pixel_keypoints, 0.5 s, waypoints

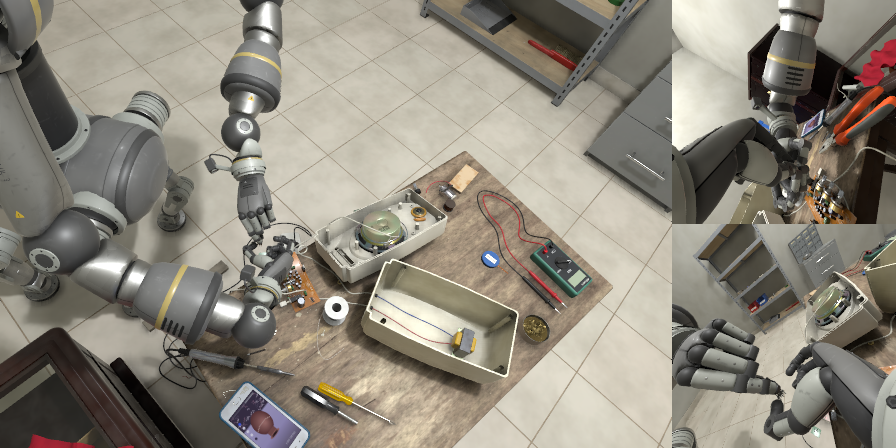R -145 31 853, -53 -59 62, 84 -23 49, 22, tips 13 15 91, 14 63 91, 6 37 62, -9 33 55, -18 34 49. L -147 25 828, 23 82 52, -6 -52 85, 0, tips 13 -35 104, 14 -47 105, 5 -38 52, -9 -36 47, -18 -35 43. Camera 853, 12 -52 -85

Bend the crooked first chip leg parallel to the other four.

R457582501418528500440518503t501500499i500499500m500500500l500500499 L401437500424512503423523497t502490496i502510496m500500500r501501501l500500500
